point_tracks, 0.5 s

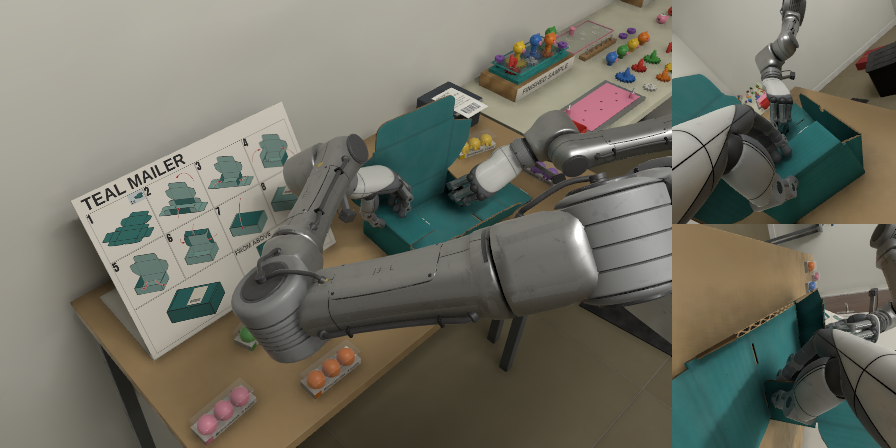R 263 -62 1375, -51 23 83, -67 50 -55, 0, tips 17 43 133, 24 57 135, 7 55 134, -12 53 130. L 101 -13 1242, 22 60 77, -81 55 -20, 28, tips 16 -32 132, 25 -76 134, 7 -76 133, -11 -78 131. Base. Camera 916, 0 -73 -68
0: (499.0, 178.0, 1.276)
1: (460.9, 191.8, 1.381)
2: (455.6, 196.2, 1.370)
3: (0.017, 0.043, 0.133)
4: (0.024, 0.057, 0.135)
5: (0.007, 0.055, 0.134)
6: (-0.012, 0.053, 0.130)
10: (377.0, 175.1, 1.150)
11: (377.7, 222.9, 1.237)
12: (397.4, 209.4, 1.247)
13: (0.016, -0.032, 0.132)
14: (0.025, -0.076, 0.134)
15: (0.007, -0.076, 0.133)
16: (-0.011, -0.078, 0.131)
base: (0.000, 0.000, 0.000)

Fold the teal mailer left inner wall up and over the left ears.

0: (499.6, 178.6, 1.276)
1: (461.6, 192.5, 1.381)
2: (456.2, 197.1, 1.370)
3: (0.012, 0.074, 0.118)
4: (0.020, 0.032, 0.121)
5: (0.006, 0.049, 0.131)
6: (-0.012, 0.049, 0.128)
10: (380.8, 175.9, 1.153)
11: (378.7, 224.3, 1.239)
12: (398.3, 211.8, 1.250)
13: (0.015, -0.032, 0.132)
14: (0.024, -0.074, 0.134)
15: (0.007, -0.077, 0.134)
16: (-0.011, -0.074, 0.131)
